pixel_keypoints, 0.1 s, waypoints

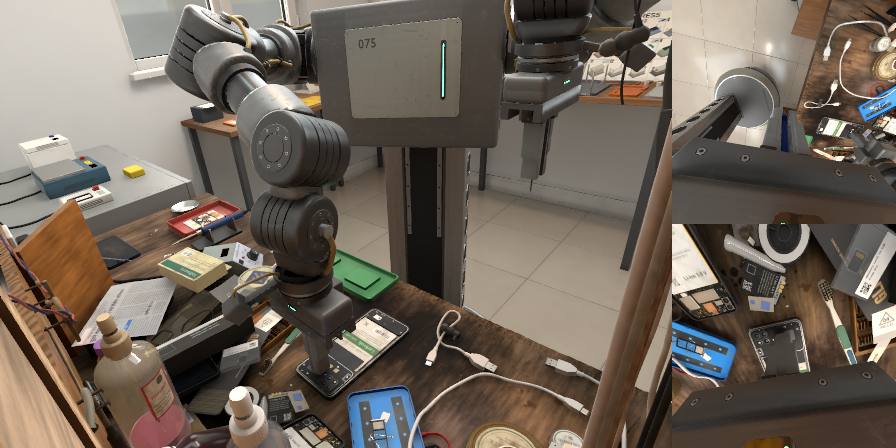R -22 182 532, 11 88 46, -67 -28 68, 0. L 256 -74 520, 11 88 46, -72 39 -57, 8. Base. Camera 425, -11 -88 -47

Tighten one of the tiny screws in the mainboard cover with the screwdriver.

R471603507488715507479704507 L707269497691419503699412494 B500500500
